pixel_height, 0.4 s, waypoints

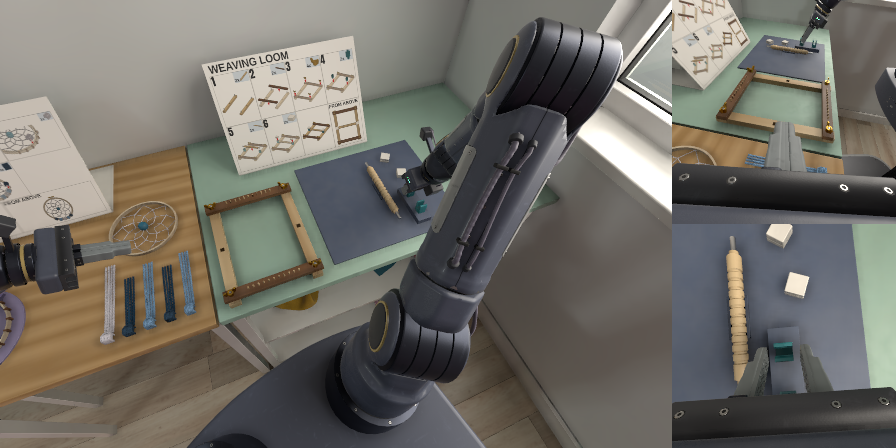R 207 644 551, -15 91 38, 93 0 36, 34. L -405 521 296, 79 41 45, 50 0 -87, 0. Base. Head -35 56. Camera 702, 0 83 56, 100 0 0

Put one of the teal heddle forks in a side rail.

R410189041500500500500 L122247181500500500500 B500500500 E500500
